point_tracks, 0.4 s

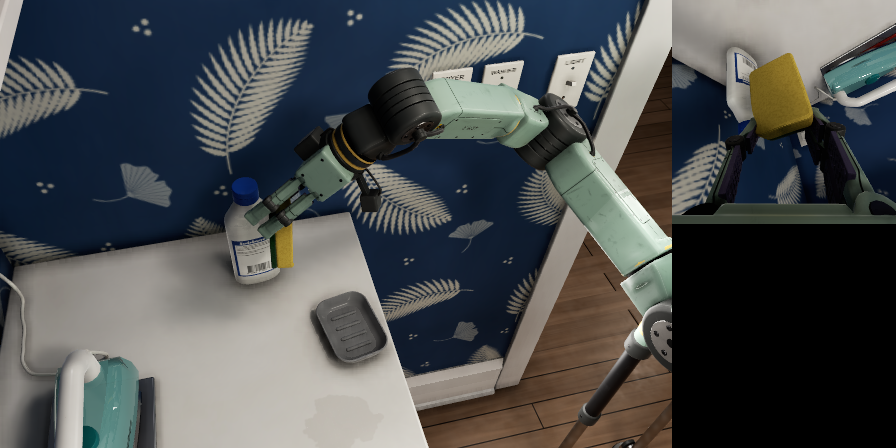R -88 -22 849, -69 47 55, -29 52 -80, 55. Camera 848, 0 -68 -73
0: (330.7, 162.2, 0.783)
1: (282.0, 194.4, 0.879)
2: (261.6, 221.3, 0.819)

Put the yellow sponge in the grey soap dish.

0: (321.1, 220.5, 0.774)
1: (281.5, 233.1, 0.883)
2: (248.0, 257.5, 0.829)
